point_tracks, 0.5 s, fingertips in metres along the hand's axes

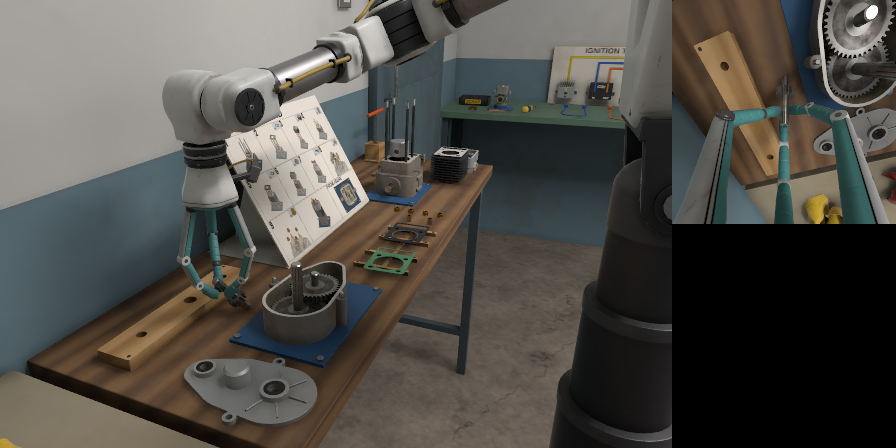R -181 102 818, 1 93 37, 29 35 -89, 9, tips 0 -11 199, 11 7 199, -8 5 198. Base. Camera 451, -1 -93 -37
0: (211.3, 216.7, 0.773)
1: (218.1, 284.3, 0.831)
2: (219.9, 293.0, 0.804)
3 thumb: (0.000, -0.011, 0.199)
4 index: (0.011, 0.007, 0.199)
5 middle: (-0.008, 0.005, 0.198)
base: (0.000, 0.000, 0.000)

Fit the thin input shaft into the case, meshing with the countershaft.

0: (217.2, 208.5, 0.779)
1: (222.2, 277.0, 0.834)
2: (226.6, 284.0, 0.812)
3 thumb: (0.000, -0.009, 0.198)
4 index: (0.009, 0.005, 0.199)
5 middle: (-0.007, 0.005, 0.198)
